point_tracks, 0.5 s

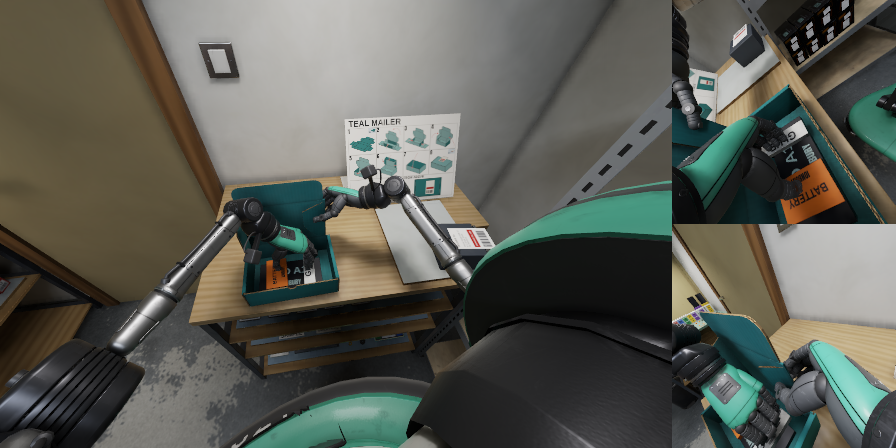R -55 -16 617, -71 69 13, -51 -64 58, 4, tips 17 40 120, 20 60 123, 4 58 124, -13 59 121, -28 64 109. L -117 114 634, -15 70 70, -97 5 -25, 63, tips 15 -8 125, 21 -87 125, 4 -86 125, -13 -85 122, -28 -88 109. Base. Head -29 46. Camera 1418, 1 -68 -73
0: (346.6, 184.7, 0.602)
1: (316.2, 219.7, 0.611)
2: (312.1, 214.1, 0.624)
3: (0.017, 0.040, 0.120)
4: (0.020, 0.060, 0.123)
5: (0.004, 0.058, 0.124)
6: (-0.013, 0.059, 0.121)
7: (-0.028, 0.064, 0.109)
10: (293.2, 235.8, 0.549)
11: (276.4, 266.1, 0.623)
12: (307.3, 263.3, 0.644)
13: (0.015, -0.008, 0.125)
14: (0.021, -0.087, 0.125)
15: (0.004, -0.086, 0.125)
16: (-0.013, -0.085, 0.122)
17: (-0.028, -0.088, 0.109)
base: (0.000, 0.000, 0.000)
head: (-0.498, 0.799)

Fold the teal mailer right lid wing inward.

0: (346.9, 184.5, 0.602)
1: (317.0, 220.0, 0.609)
2: (312.1, 213.5, 0.625)
3: (0.017, 0.038, 0.120)
4: (0.020, 0.064, 0.123)
5: (0.004, 0.060, 0.124)
6: (-0.013, 0.063, 0.121)
7: (-0.028, 0.067, 0.109)
10: (293.0, 237.9, 0.553)
11: (275.7, 267.8, 0.626)
12: (305.9, 265.3, 0.648)
13: (0.015, -0.009, 0.125)
14: (0.021, -0.082, 0.125)
15: (0.004, -0.087, 0.125)
